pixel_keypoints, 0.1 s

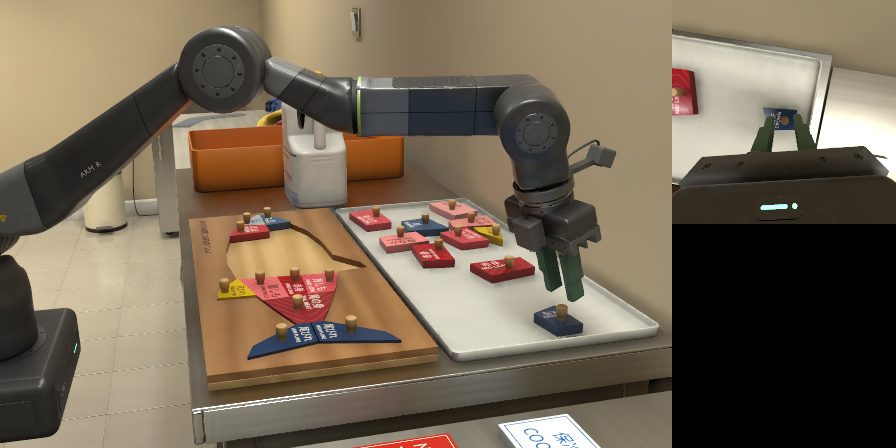R 287 76 918, 30 86 42, 45 26 -85, 27. Base. Camera 417, -2 -95 -30

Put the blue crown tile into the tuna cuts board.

R707472502 B500500500
